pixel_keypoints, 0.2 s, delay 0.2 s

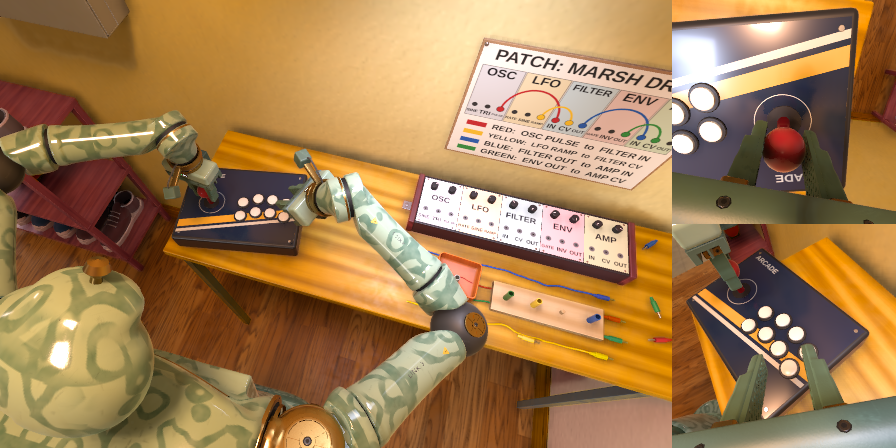R -103 -57 855, -59 -5 81, 58 -73 37, 34. L -308 -73 941, 2 46 89, -92 -34 20, 32. Base. Camera 897, -2 -46 -89

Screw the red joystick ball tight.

R482459500 L353407500358451497384455503 B500500500
